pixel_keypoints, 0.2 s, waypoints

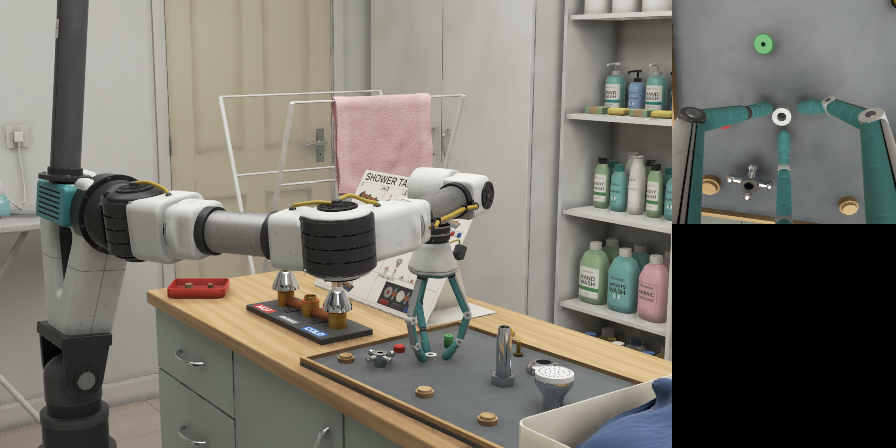R 169 228 1675, 1 98 18, 30 17 -94, 33, tips 0 -21 199, 21 12 199, -20 12 199. Base. Camera 1430, -1 -98 -18

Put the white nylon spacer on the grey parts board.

R595581499591676492597682506t500529489i462478483m537479483 B500500500
